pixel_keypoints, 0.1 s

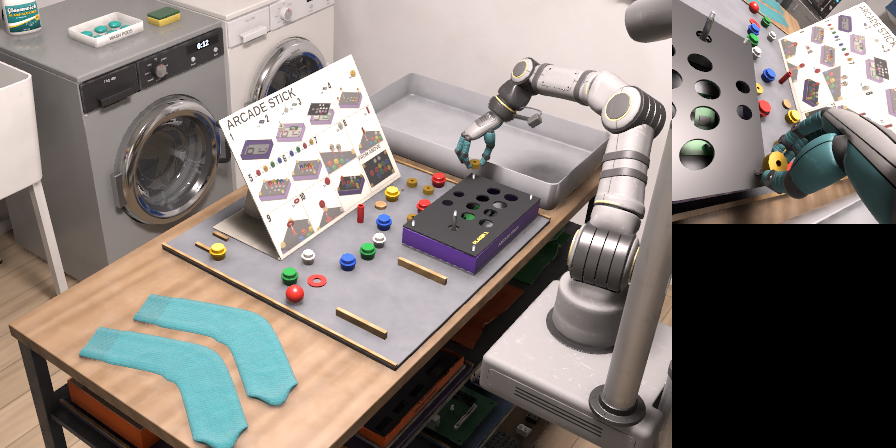R 303 -135 1872, -1 83 55, -98 9 -15, 17, tips 13 23 104, 18 53 105, 4 53 105. Base. Camera 1023, 1 -83 -55

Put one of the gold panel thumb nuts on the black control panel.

R642332500642406499632408501t501513496i499490497m500497499 B500500500
